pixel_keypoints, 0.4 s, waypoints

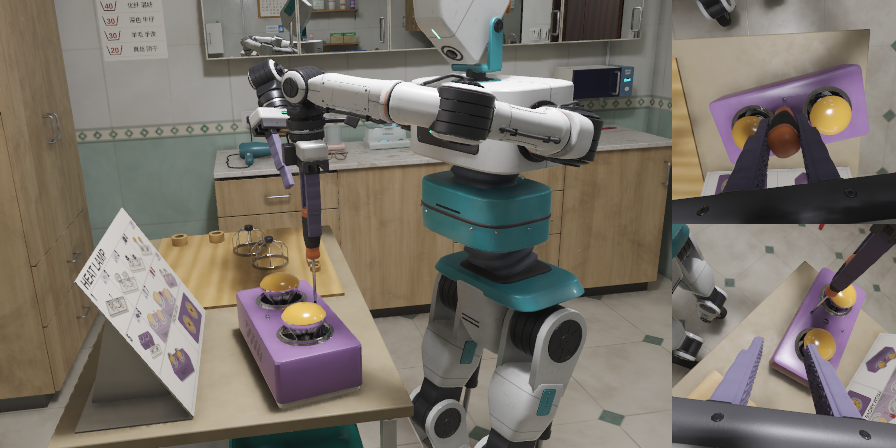R -77 -91 1353, 31 92 -23, -76 9 -65, 50. L -44 5 1184, 5 95 31, 24 29 -93, 31. Base. Camera 625, -4 -95 -30

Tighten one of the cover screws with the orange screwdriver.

R447361500476434500450436500 L472407498479502516471500483 B500500500
